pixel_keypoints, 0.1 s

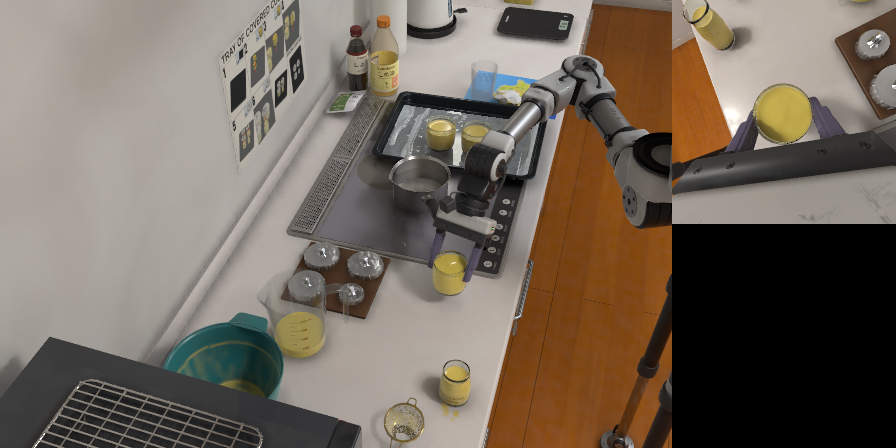R 230 91 1520, -27 94 19, -83 -33 44, 66. Base. Camera 1196, -6 -74 -67

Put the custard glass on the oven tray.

R632444491630539493596517492 B500500500
